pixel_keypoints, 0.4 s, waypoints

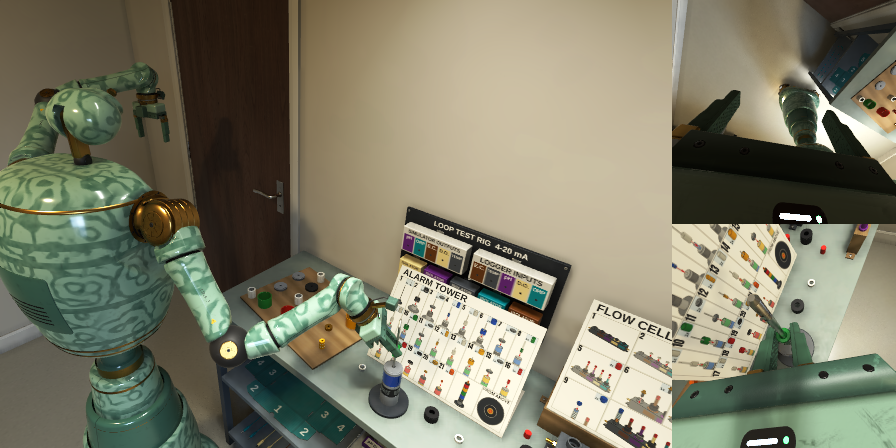R 153 314 1024, 62 73 28, -14 45 -88, 17. L -669 -322 1487, -5 88 47, 91 23 -34, 110. Base. Camera 943, 4 -88 -46

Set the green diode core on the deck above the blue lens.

R529653517557693513557706520 L313318500
